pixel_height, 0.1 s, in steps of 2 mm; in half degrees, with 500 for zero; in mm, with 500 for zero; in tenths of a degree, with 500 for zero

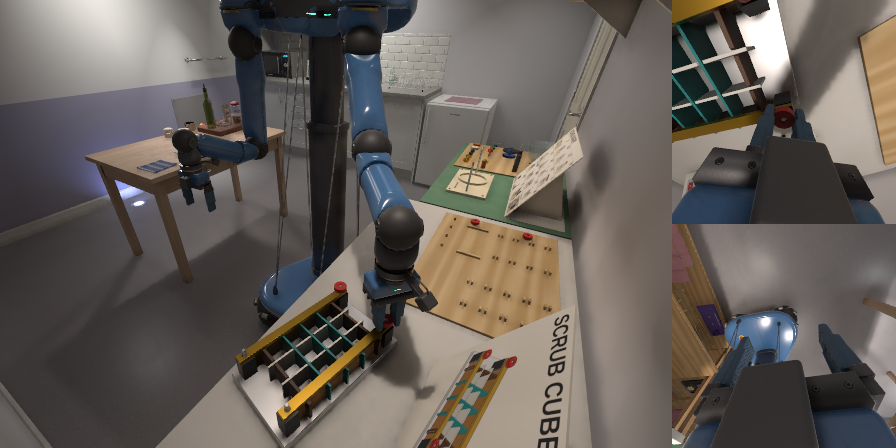R -471 519 962, 0 100 0, -90 0 44, 94. L 108 497 432, 0 100 0, 95 0 31, 28. Base. Camera 1400, 1 53 85, 100 -1 0

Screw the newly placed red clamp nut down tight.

R200203440 L385319451500501500515 B500500500
